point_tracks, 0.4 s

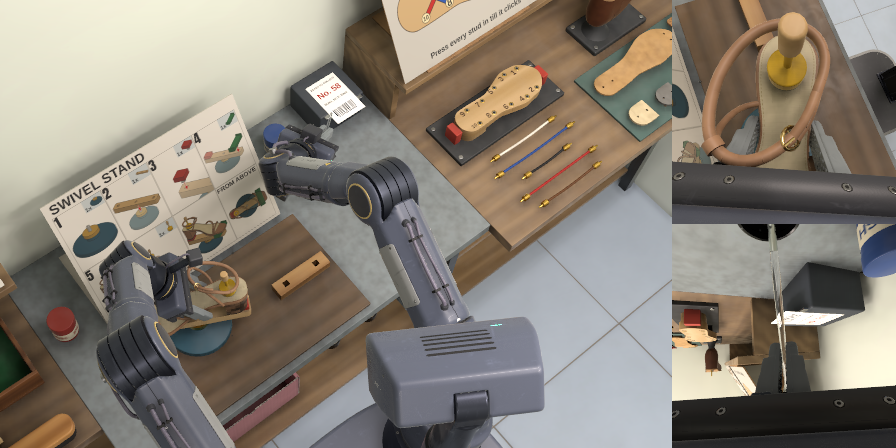R -22 -186 1975, 36 -41 84, -89 -41 18, 4. L -249 144 1805, 46 32 83, 22 86 -46, 50. Base. Camera 2590, 4 -48 -88
0: (301.0, 152.4, 1.875)
1: (329.3, 134.0, 1.973)
2: (318.7, 129.3, 1.977)
10: (162.3, 282.5, 1.706)
11: (204.2, 317.1, 1.789)
12: (198.3, 283.3, 1.821)
base: (0.000, 0.000, 0.000)

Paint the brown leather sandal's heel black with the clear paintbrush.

0: (305.8, 136.9, 1.854)
1: (333.1, 118.8, 1.953)
2: (324.3, 114.9, 1.956)
10: (162.6, 282.5, 1.706)
11: (203.6, 313.0, 1.794)
12: (199.2, 287.5, 1.818)
